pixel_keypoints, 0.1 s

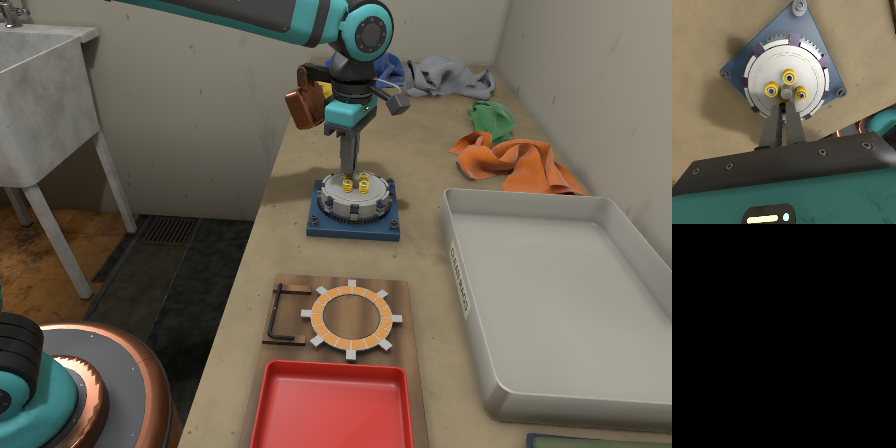R 23 -105 739, -3 79 61, -43 54 -72, 8. Camera 460, 4 -79 -61

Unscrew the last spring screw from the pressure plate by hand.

R516310500511405497513414503
